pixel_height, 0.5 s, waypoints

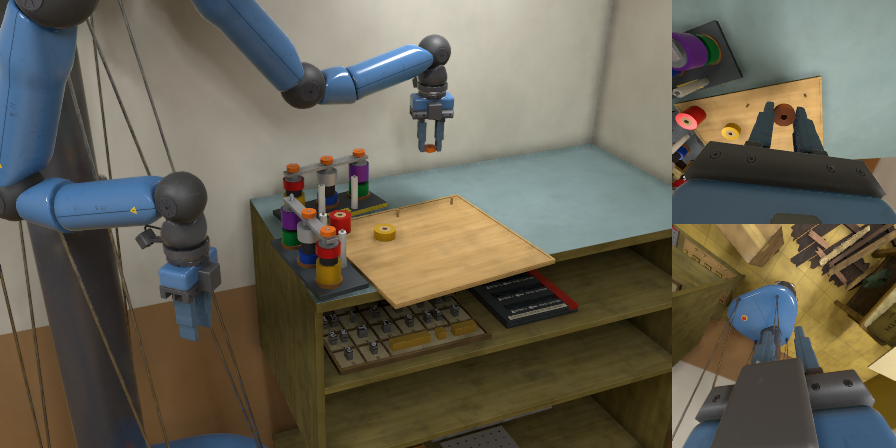R -230 683 988, 0 100 -1, -38 -1 -93, 30. L 216 650 1677, 0 100 -1, 100 0 8, 29. Base. Camera 808, -1 46 89, 100 1 0

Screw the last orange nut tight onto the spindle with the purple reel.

R195328123501500500500 L429144161501500500490 B496504514
